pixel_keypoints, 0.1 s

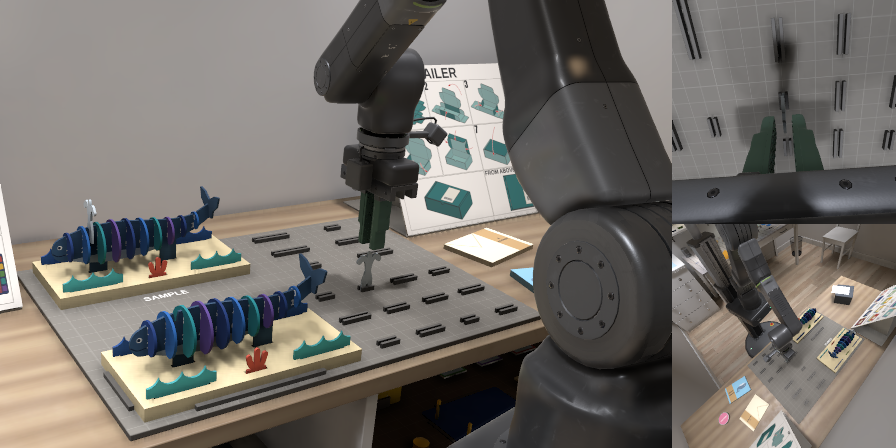R 50 19 1105, -9 93 34, 58 33 -75, 14. Base. Camera 487, 9 -93 -35

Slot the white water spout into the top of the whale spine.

R544397500527514501542527500 B500500500
